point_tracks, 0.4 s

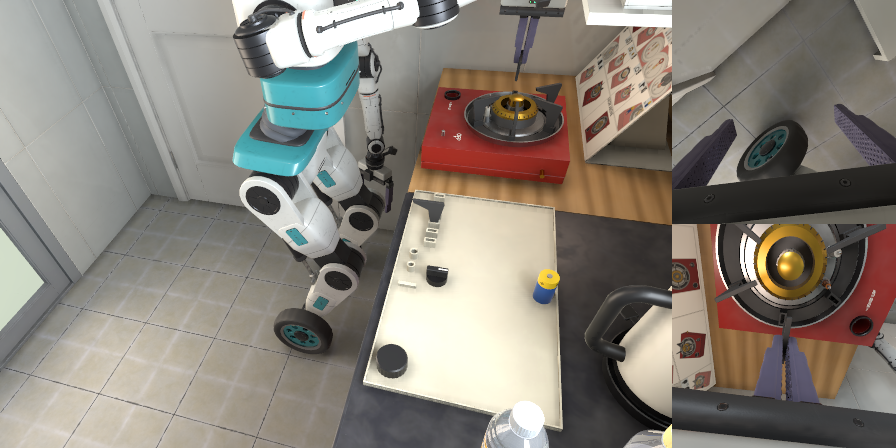R 438 -397 1129, 13 56 82, -95 -16 26, 5. L 147 -88 1839, 4 75 66, 70 45 -56, 128. Base. Camera 1512, -8 -72 -69
0: (530.4, 8.2, 1.031)
1: (525.7, 55.7, 1.125)
2: (514.3, 54.9, 1.132)
10: (373.7, 174.6, 1.760)
11: (387.7, 208.5, 1.797)
12: (359.3, 192.0, 1.880)
base: (0.000, 0.000, 0.000)

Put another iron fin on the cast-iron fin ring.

0: (529.3, 21.1, 1.052)
1: (523.9, 66.5, 1.148)
2: (515.1, 66.0, 1.153)
10: (373.7, 174.6, 1.759)
11: (387.7, 208.5, 1.797)
12: (359.3, 192.0, 1.880)
